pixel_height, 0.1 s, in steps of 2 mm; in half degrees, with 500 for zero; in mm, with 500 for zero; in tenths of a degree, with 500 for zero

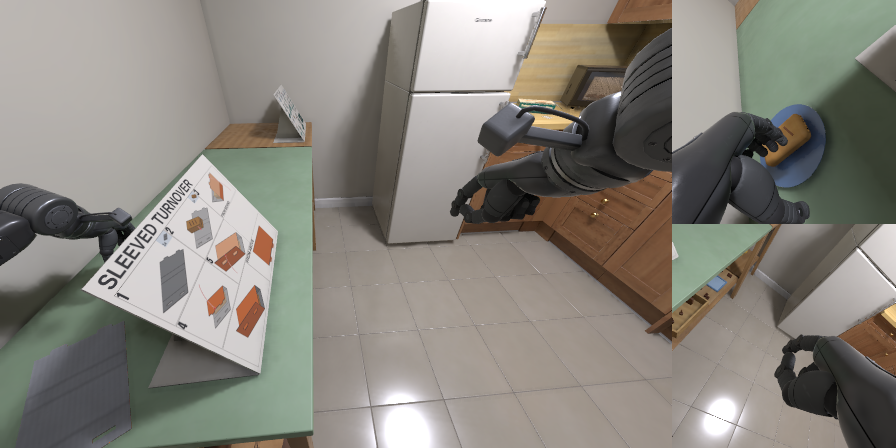R 208 219 269, 0 100 0, 0 0 100, 0, tips 33 78 94, 29 110 121, 5 40 64, -10 38 59, -22 38 55. L -514 413 432, -13 99 -3, 18 0 -98, 70, tips 15 -4 124, 21 -89 126, 4 -90 125, -12 -90 122, -27 -92 108. Base. Camera 1288, 0 59 80, 100 0 0

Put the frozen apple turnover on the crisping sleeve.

R481235534500500500500t500500500i500500500m500500500r500500500l500500500 L128240438501500501499t500500500i500500499r500500500l500500500 B500500500
